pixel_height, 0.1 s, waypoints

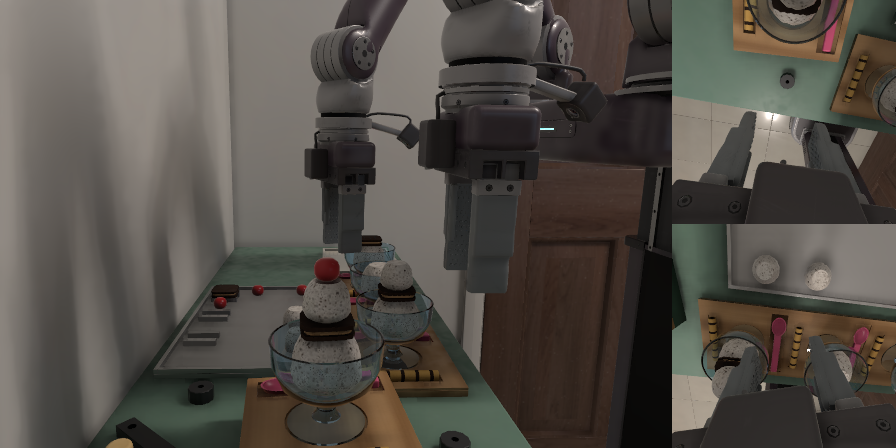R 8 127 601, -1 100 0, -34 0 94, 48. L 111 100 373, -1 100 0, -5 0 100, 53. Base. Camera 272, 0 18 98, 100 -1 0

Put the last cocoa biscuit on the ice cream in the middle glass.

R294242126500506501500 L473264172 B500500500
